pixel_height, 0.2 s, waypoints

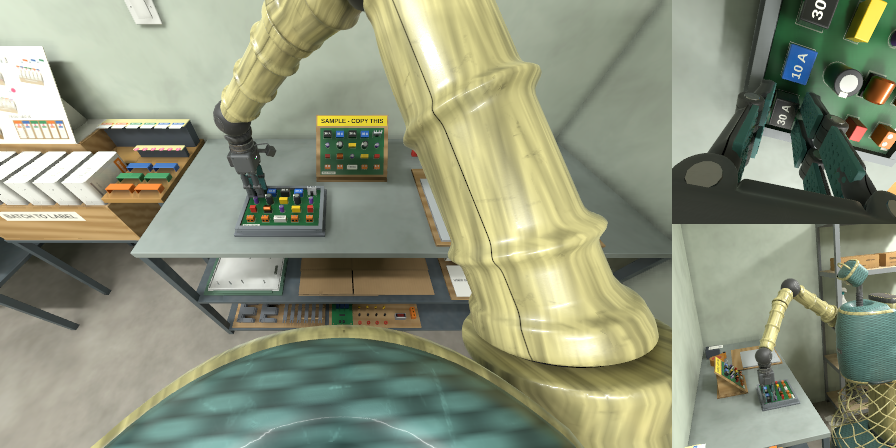R -256 502 583, 1 100 0, 0 0 -100, 27. Base. Camera 554, 0 76 65, 100 0 0

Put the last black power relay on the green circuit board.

R255184066500500500540 B500500500
